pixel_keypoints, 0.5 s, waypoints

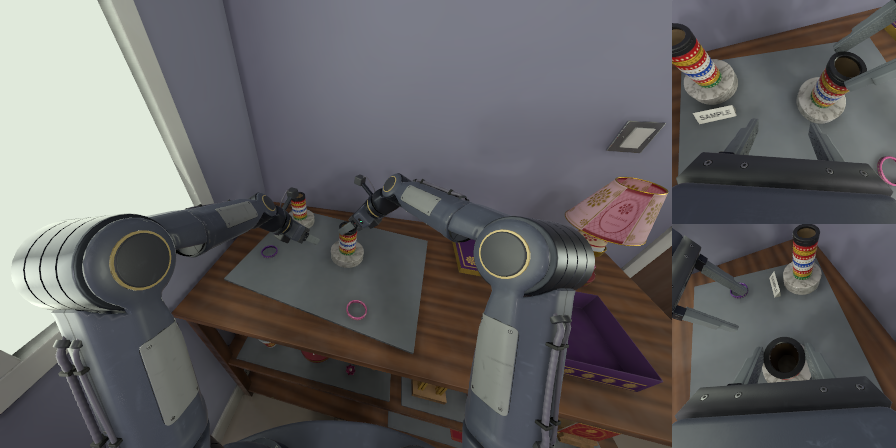R 38 4 724, -55 39 74, 53 -52 67, 57. L -95 36 723, 42 30 86, 76 41 -51, 72. Base. Camera 598, 0 -79 -62

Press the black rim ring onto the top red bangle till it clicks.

R534485520506516522515500512 L447498499
